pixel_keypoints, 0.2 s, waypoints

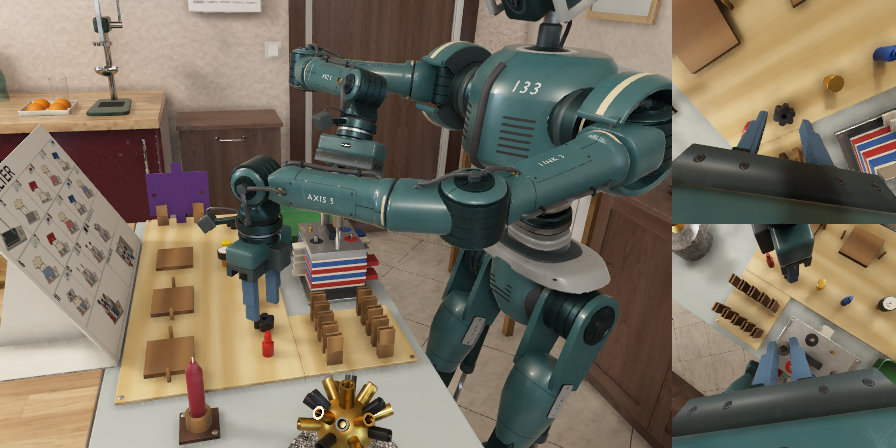R 5 -26 929, -21 98 4, -86 -21 47, 16. L -116 127 859, -2 91 42, 45 -36 81, 46. Base. Camera 522, 2 -91 -41

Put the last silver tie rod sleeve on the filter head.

R516385506506488511496484502 L423520502 B500500500
